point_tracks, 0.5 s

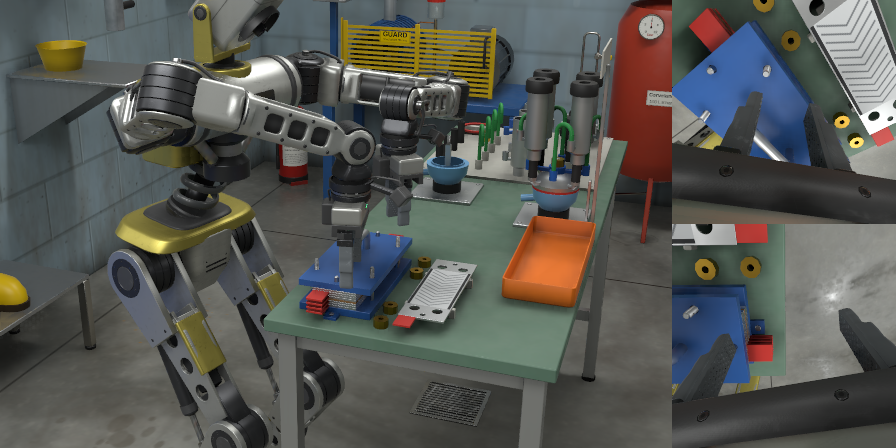R 24 70 1485, 0 93 36, -15 35 -92, 96. L 113 -18 1676, 1 93 36, 35 34 -87, 40. Base. Camera 708, 0 -93 -36
0: (350.0, 196.3, 1.442)
1: (354.3, 252.4, 1.539)
2: (345.0, 281.0, 1.432)
10: (398.0, 150.4, 1.633)
11: (403.6, 218.8, 1.650)
12: (390.2, 208.1, 1.703)
base: (0.000, 0.000, 0.000)

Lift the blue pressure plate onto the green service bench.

0: (316.7, 198.4, 1.415)
1: (317.7, 254.7, 1.513)
2: (316.4, 284.9, 1.405)
10: (358.3, 165.8, 1.616)
11: (373.7, 231.2, 1.649)
12: (342.6, 226.9, 1.670)
